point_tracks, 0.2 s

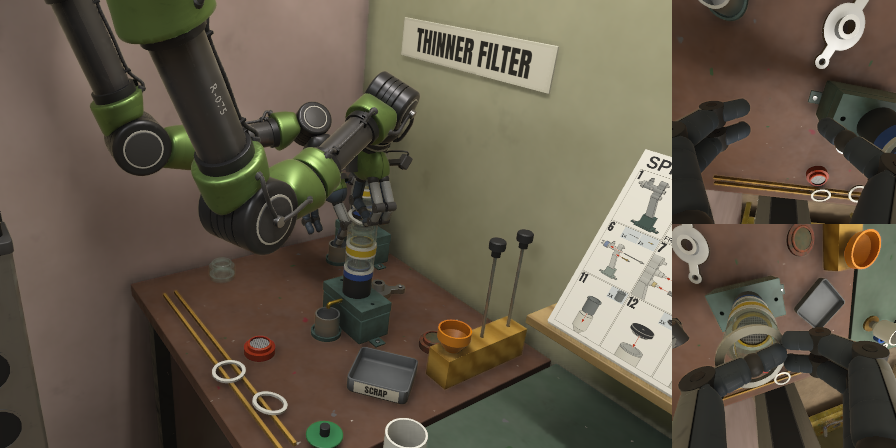R 63 3 1115, 2 98 19, 47 15 -87, 0, tips 0 -6 129, 12 7 130, -12 6 130. L -21 25 1287, -6 91 42, 63 36 -69, 61, tips 0 40 138, 12 -38 140, -12 -38 139. Base. Camera 695, 5 -91 -42
0: (368.3, 159.1, 1.093)
1: (366.3, 223.8, 1.123)
2: (372.0, 225.5, 1.106)
3: (0.000, -0.006, 0.129)
4: (0.012, 0.007, 0.130)
5: (-0.012, 0.006, 0.130)
10: (327.9, 181.6, 1.237)
11: (337.0, 241.9, 1.259)
12: (313.4, 227.8, 1.315)
13: (0.000, 0.040, 0.138)
14: (0.012, -0.038, 0.140)
15: (-0.012, -0.038, 0.139)
base: (0.000, 0.000, 0.000)

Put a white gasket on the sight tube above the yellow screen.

0: (367.9, 160.5, 1.093)
1: (366.1, 225.2, 1.124)
2: (371.8, 226.9, 1.106)
4: (0.012, 0.005, 0.128)
5: (-0.012, 0.003, 0.128)
10: (327.7, 181.7, 1.236)
11: (336.8, 242.1, 1.258)
12: (313.2, 227.9, 1.314)
14: (0.012, -0.039, 0.140)
15: (-0.012, -0.038, 0.140)
